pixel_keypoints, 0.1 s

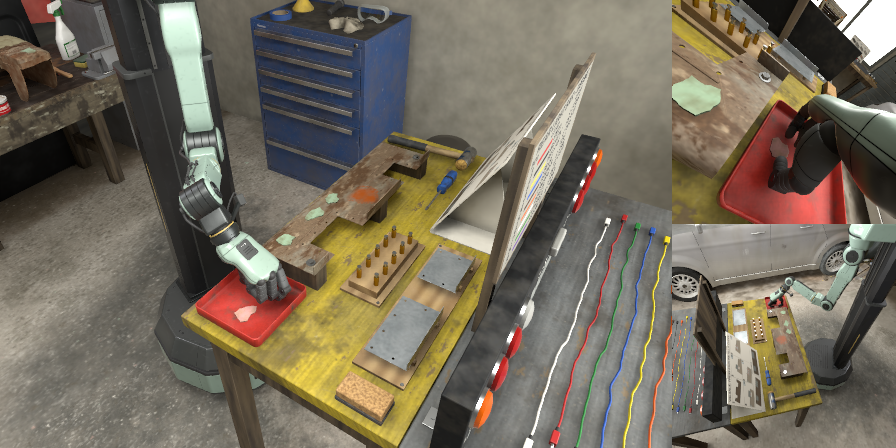R -163 158 1106, 1 77 63, 84 34 -43, 21, tips 22 28 129, 22 84 131, 8 52 89, -14 48 79. Base. Camera 1628, -1 -78 -63

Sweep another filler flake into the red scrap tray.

R422543498422596497434605500t500500499i500500500m500500500r500500500 B500500500
